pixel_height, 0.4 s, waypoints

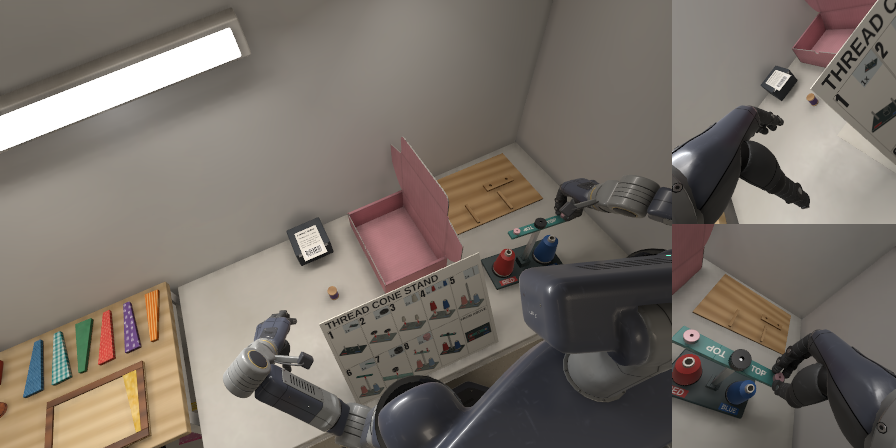R 425 910 580, 1 100 0, -17 0 98, 7, tips 15 35 124, 25 56 127, 7 58 125, -10 43 56, -22 42 51. L -280 933 293, 0 100 0, -1 0 -100, 96, tips 15 12 123, 21 -106 124, 4 -106 125, -13 -107 122, -28 -104 102. Base. Camera 1151, -15 82 55, 98 18 0

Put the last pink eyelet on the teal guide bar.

R564213238500500500493t502509498i498493497m499496498r500500500l500500500 L289343218 B500500500
